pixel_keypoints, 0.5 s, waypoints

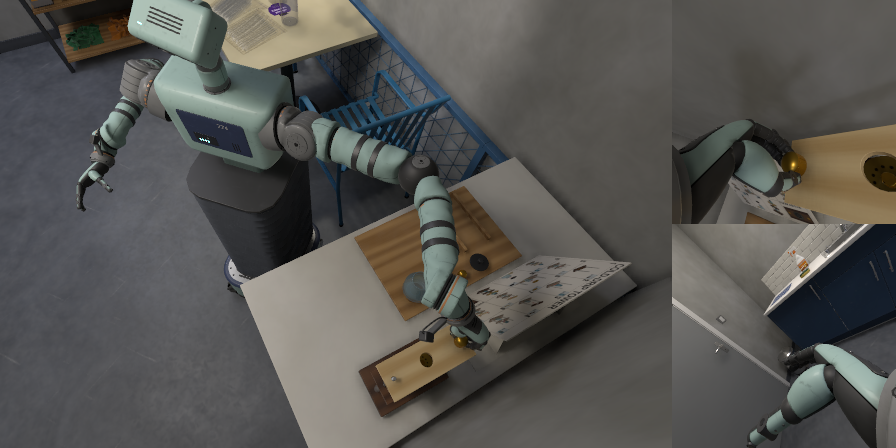R -707 -76 1064, 48 82 -31, -86 51 1, 81, tips 13 -10 103, 18 89 104, 3 90 105. L 276 251 794, -3 47 88, -92 -36 16, 16, tips 11 -24 104, 20 -55 105, 4 -51 103. Base. Camera 1115, 3 -48 -88

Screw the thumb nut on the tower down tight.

R249413499274447499245473499 L647655497624663501627681494t502494499i499504499m501498501 B500500500
